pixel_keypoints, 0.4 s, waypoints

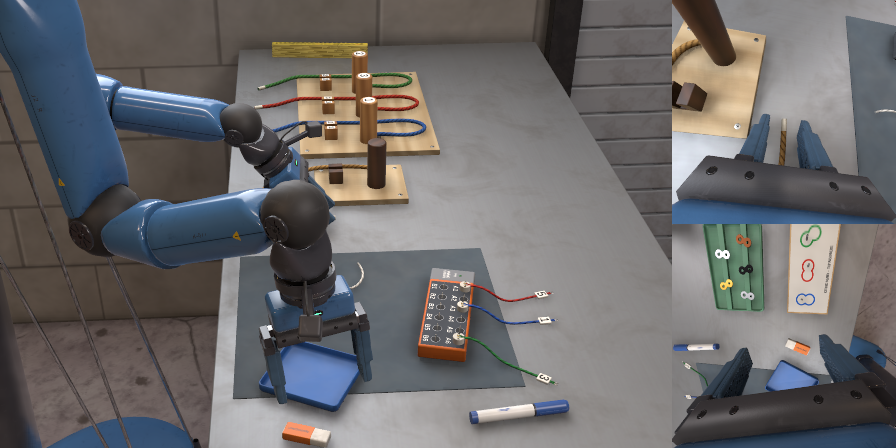R -16 185 1153, 13 87 47, -96 23 -17, 94. L -20 -23 1719, 64 64 42, 1 54 -84, 40. Base. Camera 1769, -1 -84 -54

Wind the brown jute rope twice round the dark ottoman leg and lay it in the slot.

R472603500 L445414500488486510488477491 B500500500
